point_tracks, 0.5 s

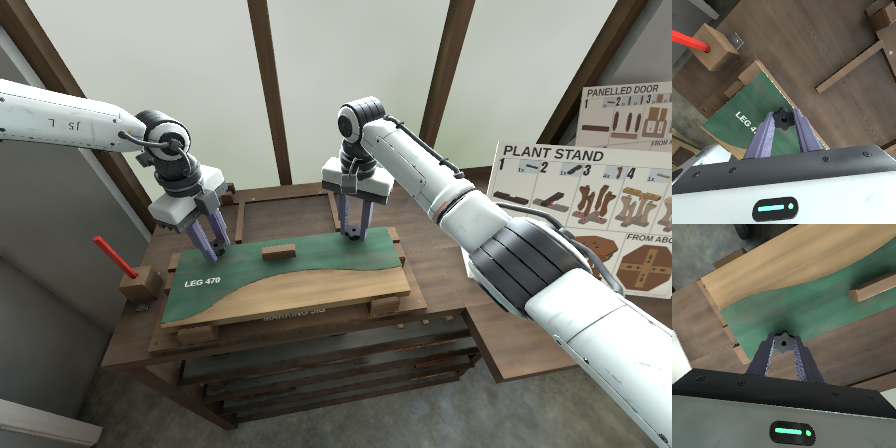R 40 16 624, 0 70 72, -92 -28 27, 35. L -255 51 590, 0 69 72, 36 -67 65, 35. Base. Head 6 46. Camera 547, 0 -70 -72
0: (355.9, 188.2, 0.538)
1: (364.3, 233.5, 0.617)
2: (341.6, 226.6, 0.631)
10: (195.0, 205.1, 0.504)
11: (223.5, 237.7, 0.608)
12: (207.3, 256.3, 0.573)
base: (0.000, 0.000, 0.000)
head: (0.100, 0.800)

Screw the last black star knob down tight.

0: (356.4, 188.2, 0.538)
1: (368.8, 234.7, 0.614)
2: (338.2, 225.4, 0.634)
10: (194.9, 205.4, 0.503)
11: (225.5, 235.6, 0.612)
12: (204.7, 259.4, 0.567)
head: (0.097, 0.800)
